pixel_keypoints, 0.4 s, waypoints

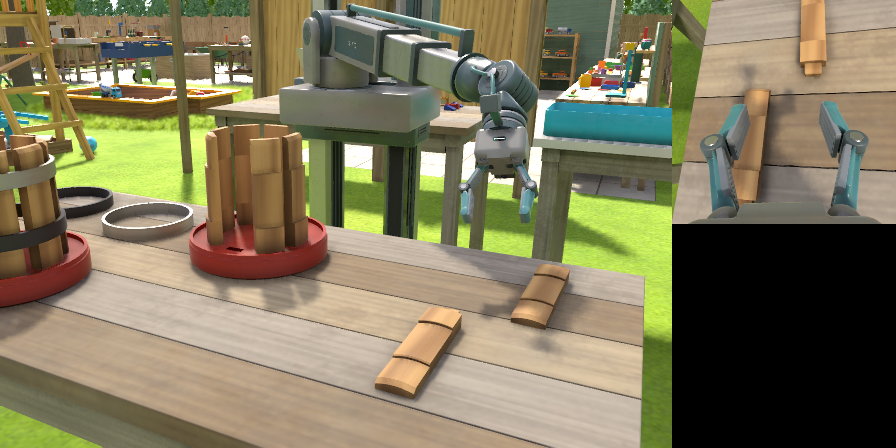R 221 -15 837, -21 85 -48, -91 0 41, 66. Base. Camera 372, 0 -95 -32

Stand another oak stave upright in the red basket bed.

R720435418738573483674555489 B500500500
